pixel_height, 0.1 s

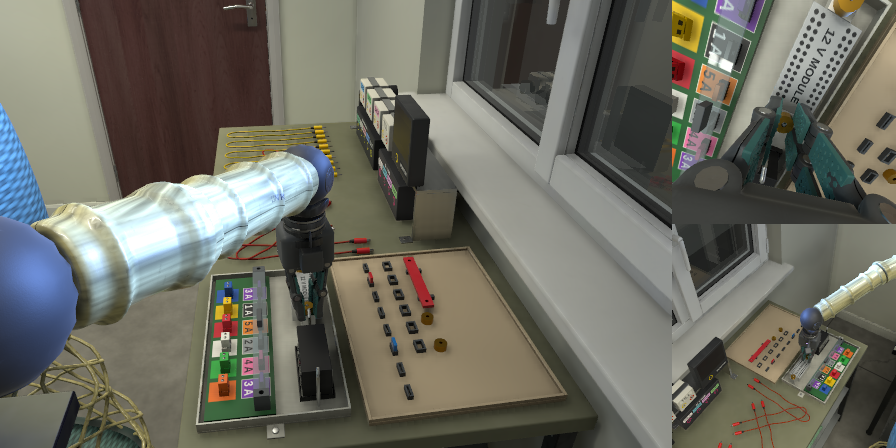R -46 567 696, 0 100 1, 96 0 29, 16. Base. Camera 620, 0 51 86, 100 0 0

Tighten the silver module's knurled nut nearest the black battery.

R305301053499553501484 B500500500
